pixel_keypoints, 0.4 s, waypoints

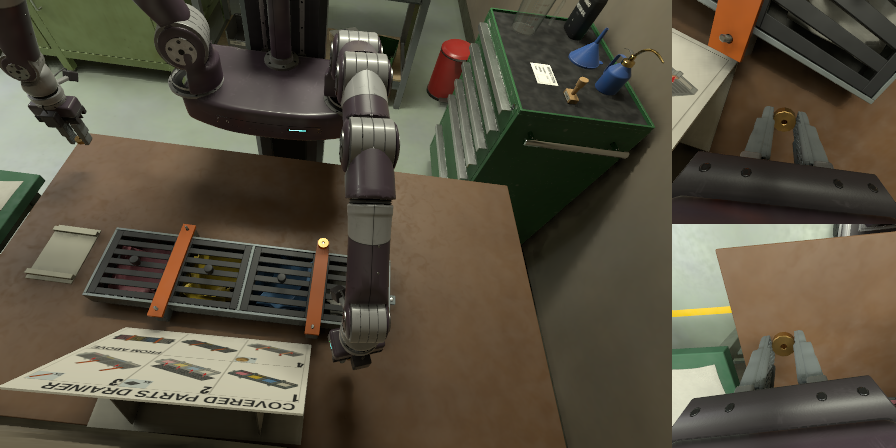R -695 -233 917, -10 52 85, 100 4 9, 27. L 30 271 711, -7 55 83, 97 -15 18, 27. Base. Camera 812, 8 -53 -85

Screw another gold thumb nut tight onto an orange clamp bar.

R214342436234398442251396444 L518652473520672478502679479 B500500500
